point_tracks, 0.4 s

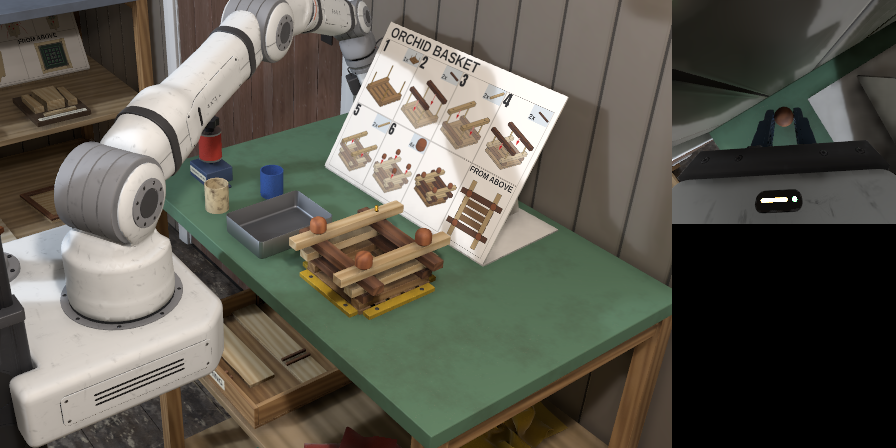R 99 -222 1863, 32 77 55, 19 51 -84, 25. Base. Camera 828, 3 -85 -53
0: (365.0, 65.6, 1.798)
1: (380.2, 111.4, 1.882)
2: (385.4, 120.5, 1.844)
base: (0.000, 0.000, 0.000)

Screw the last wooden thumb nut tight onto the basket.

0: (348.5, 13.9, 1.748)
1: (365.3, 64.6, 1.826)
2: (368.6, 68.5, 1.809)
